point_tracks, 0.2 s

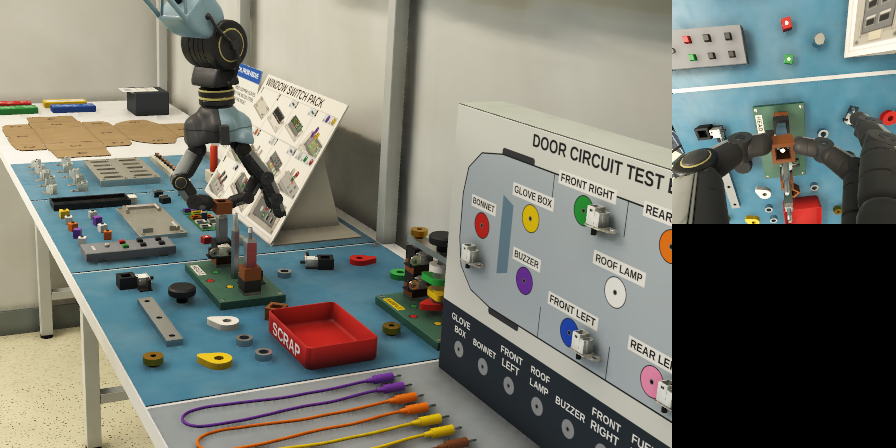R -196 -29 1656, 1 96 29, 96 -9 28, 22, tips 0 -26 158, 30 95 177, 0 20 159, -30 94 177. Base. Camera 564, 4 -96 -28
0: (217.6, 137.1, 1.622)
1: (208.5, 206.9, 1.650)
2: (232.8, 204.8, 1.662)
3: (0.000, -0.026, 0.158)
4: (0.030, 0.095, 0.177)
5: (0.000, 0.020, 0.159)
6: (-0.030, 0.094, 0.177)
base: (0.000, 0.000, 0.000)

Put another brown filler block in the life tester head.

0: (217.0, 143.6, 1.624)
1: (212.2, 212.9, 1.655)
2: (228.1, 211.4, 1.663)
3: (0.000, -0.011, 0.151)
4: (0.030, 0.095, 0.176)
5: (0.000, -0.002, 0.147)
6: (-0.030, 0.094, 0.176)
